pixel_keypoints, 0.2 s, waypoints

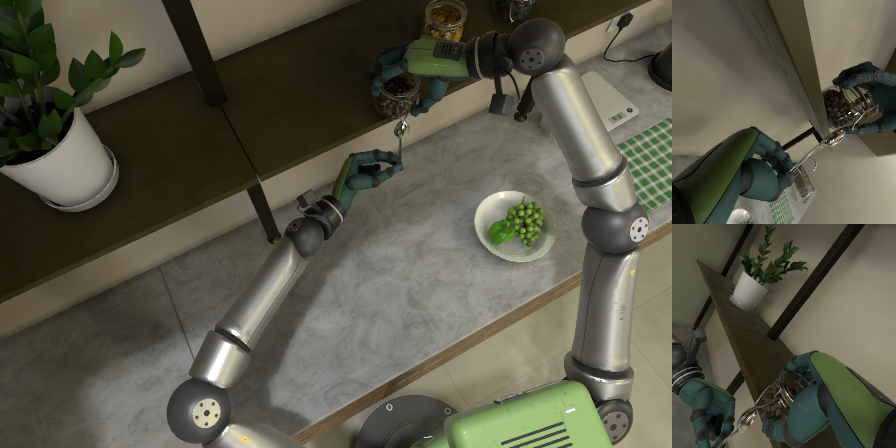R 102 -211 771, -38 32 87, -88 -42 -24, 62, tips 19 9 124, 23 83 125, 3 89 125, -13 88 121, -27 86 109. L 113 -112 877, 98 -20 -3, 16 87 -46, 0, tips 15 -41 124, 23 -54 125, 6 -50 125, -10 -43 56, -22 -42 51. Camera 2173, -5 -43 -90

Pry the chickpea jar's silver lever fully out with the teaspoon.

R594251532572332525539303530t500544489i498476496m501483498r501494500l500496501 L495419497557408498556394497t500468483i498513494m498520486r500500500l501502502
